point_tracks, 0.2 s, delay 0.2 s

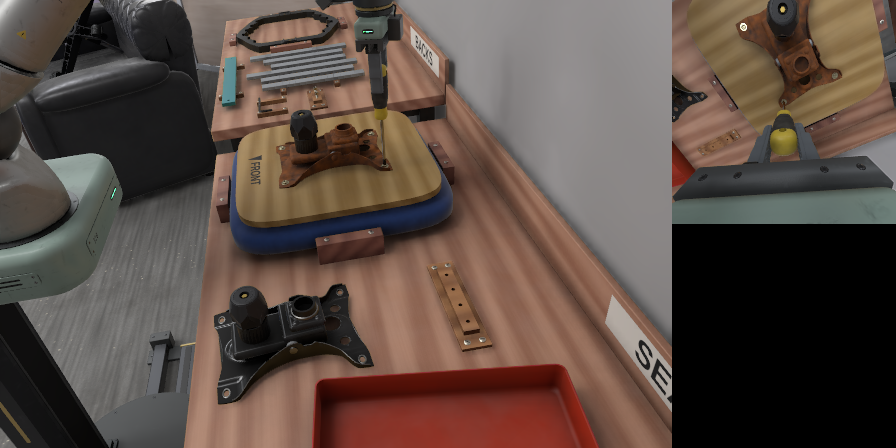R 78 -257 975, 11 81 58, 26 -58 77, 31. Base. Camera 624, -11 -81 -58
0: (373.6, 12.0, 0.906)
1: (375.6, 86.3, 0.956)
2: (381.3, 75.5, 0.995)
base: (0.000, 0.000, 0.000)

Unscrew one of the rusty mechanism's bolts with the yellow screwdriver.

0: (373.5, 12.3, 0.908)
1: (386.4, 83.4, 0.964)
2: (370.6, 78.6, 0.991)
